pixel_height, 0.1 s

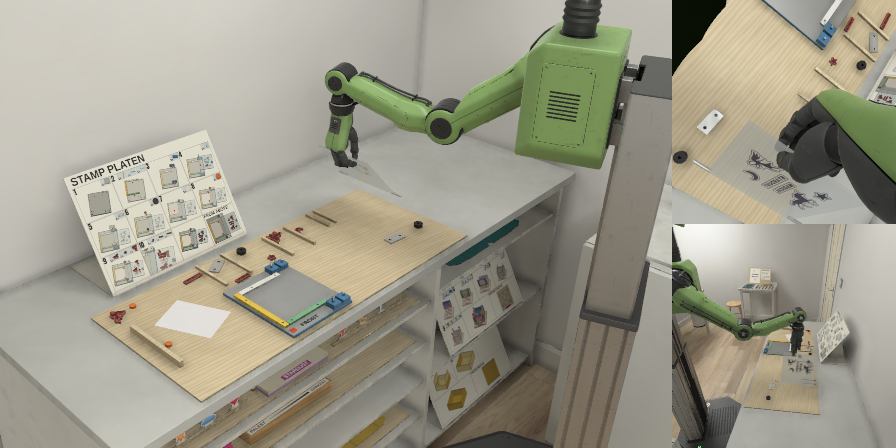R 64 841 1871, 43 77 47, -52 64 -57, 0, tips 16 52 120, 22 66 124, 6 66 124, -10 43 56. Base. Camera 1067, 1 49 87, 100 -2 0

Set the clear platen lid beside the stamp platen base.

R355154227500500500500t505530479i498480492m500481491r500500500 B500500500
